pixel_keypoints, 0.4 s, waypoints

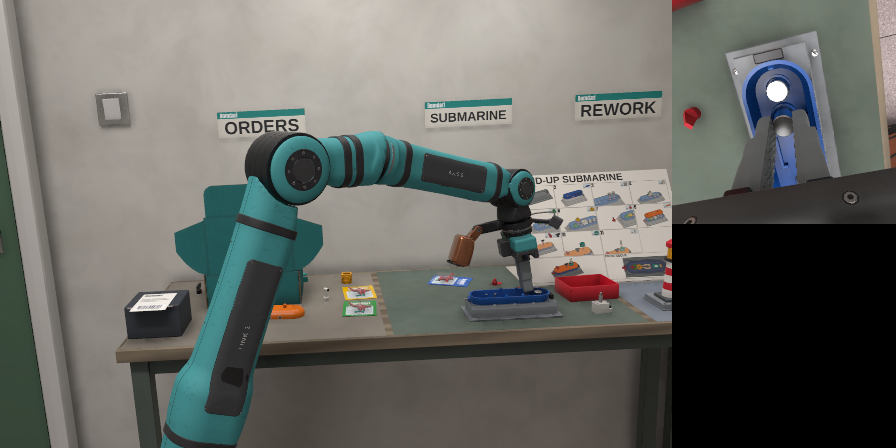R 427 135 1420, 22 95 21, 2 21 -98, 16. Base. Camera 1310, -5 -98 -20

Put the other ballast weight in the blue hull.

R679520503686594497689598507 B500500500
